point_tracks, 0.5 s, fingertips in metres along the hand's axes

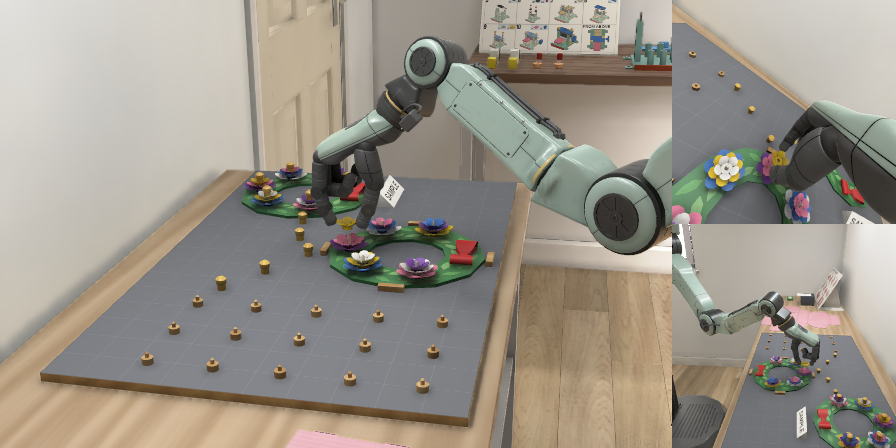R 13 -13 1391, -1 93 36, -96 -11 27, 16, tips 19 30 149, 21 78 151, 8 53 88, -13 48 78. Camera 550, -3 -94 -35
0: (344.9, 136.0, 1.348)
1: (355.8, 215.7, 1.386)
2: (332.3, 213.0, 1.396)
3 thumb: (0.019, 0.030, 0.149)
4 index: (0.021, 0.078, 0.151)
5 middle: (0.008, 0.053, 0.088)
6 ring: (-0.013, 0.048, 0.078)

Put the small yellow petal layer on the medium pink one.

0: (346.5, 141.0, 1.352)
1: (356.5, 220.0, 1.391)
2: (334.5, 217.6, 1.400)
3 thumb: (0.020, 0.031, 0.149)
4 index: (0.021, 0.077, 0.150)
6 ring: (-0.014, 0.048, 0.079)
